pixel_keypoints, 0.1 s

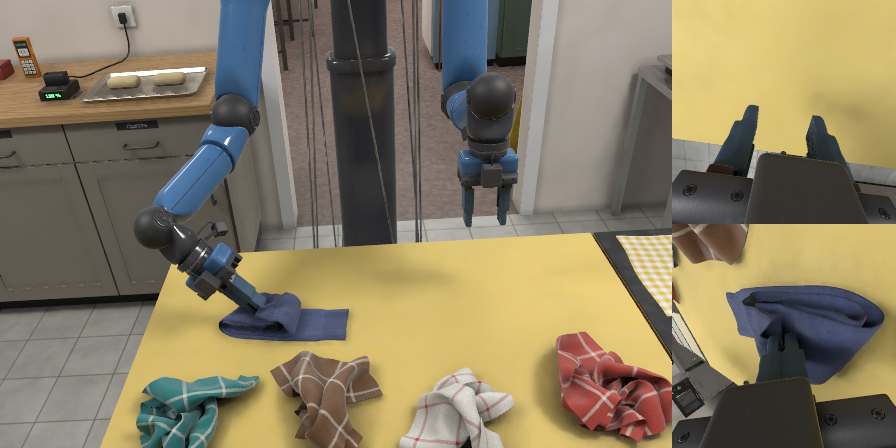R -146 145 1099, 75 62 24, -64 57 52, 4. L 268 -13 1088, 7 88 47, -100 5 5, 50. Base. Camera 1547, -7 -84 -54

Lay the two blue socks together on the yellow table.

R364555498423606494411623501 L650395500 B500500500
